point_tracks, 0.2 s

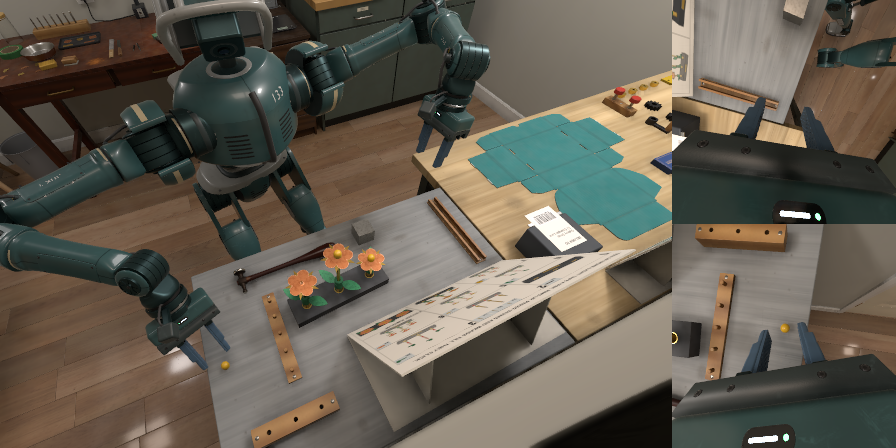R -237 250 621, 38 81 44, -72 56 -40, 38. L 218 -161 749, -13 68 73, -48 -68 55, 50. Base. Camera 694, -2 -61 -79
0: (174.4, 309.4, 0.568)
1: (224.9, 341.9, 0.632)
2: (198.5, 363.7, 0.609)
10: (448.3, 105.0, 0.662)
11: (419.2, 145.3, 0.769)
12: (438.6, 162.4, 0.730)
base: (0.000, 0.000, 0.000)

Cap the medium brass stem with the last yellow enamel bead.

0: (176.6, 311.6, 0.572)
1: (224.1, 345.7, 0.634)
2: (202.9, 363.2, 0.615)
10: (448.3, 105.0, 0.663)
11: (419.2, 145.3, 0.769)
12: (438.6, 162.4, 0.730)
